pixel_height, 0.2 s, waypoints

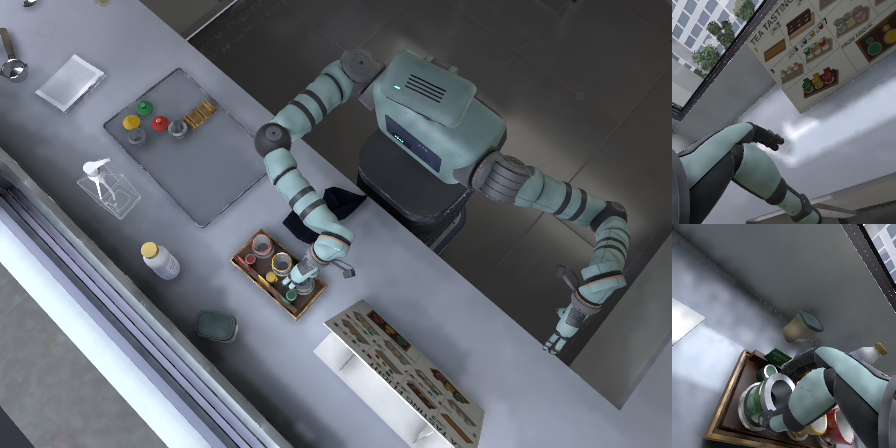R -59 1402 343, 0 100 -1, -89 0 -45, 47, tips 12 9 105, 18 68 105, 3 70 105. L 549 1335 210, -1 100 0, 40 0 92, 81, tips 13 10 103, 18 -89 104, 3 -89 105. Base. Camera 1479, 2 94 34, 100 -2 0

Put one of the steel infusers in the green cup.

R302280075500500500485t500506500i500496500m500497500 L552328145 B500500500
